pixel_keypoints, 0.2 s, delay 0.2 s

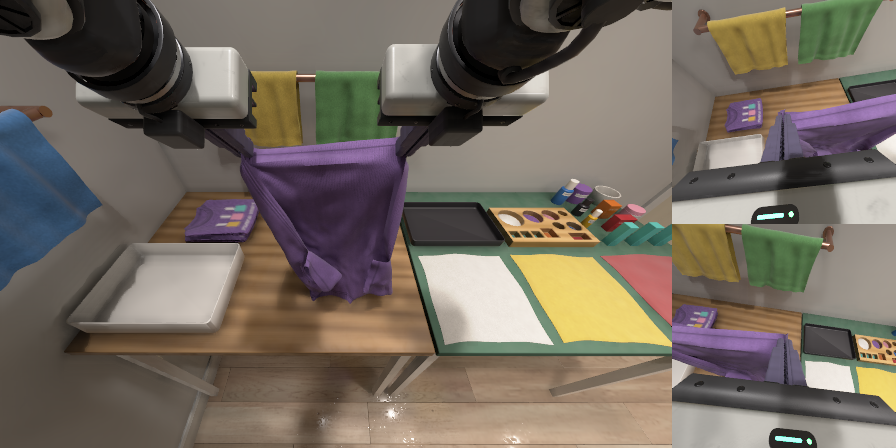R 106 -118 343, 0 2 100, 100 0 0, 3. L -142 -116 343, 1 1 100, 100 0 -1, 3. Base. Head 0 45. Camera 1344, 0 -71 -71

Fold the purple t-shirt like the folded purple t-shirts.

R638221237571325336592325336 L311224237396326336382326336 B500500500
